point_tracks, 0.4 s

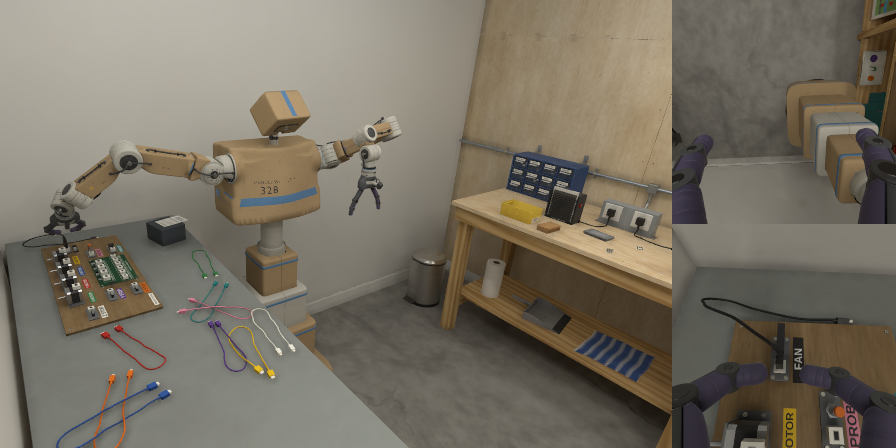R -1020 30 1636, -46 46 76, 79 -18 58, 26, tips 0 -22 130, 0 21 131. L 120 -62 1795, -6 92 38, -80 18 -57, 126, tips 0 75 146, 0 -74 147. Base. Camera 814, 6 -92 -38
0: (64.0, 216.2, 1.545)
1: (57.6, 232.2, 1.623)
2: (71.6, 229.9, 1.650)
3: (0.000, -0.022, 0.130)
4: (0.000, 0.021, 0.131)
10: (366.7, 180.3, 1.749)
11: (350.3, 211.1, 1.753)
12: (377.2, 205.3, 1.837)
13: (0.000, 0.075, 0.146)
14: (0.000, -0.074, 0.147)
base: (0.000, 0.000, 0.000)

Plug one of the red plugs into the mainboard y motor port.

0: (59.2, 189.9, 1.506)
1: (53.2, 207.9, 1.585)
2: (67.5, 205.9, 1.611)
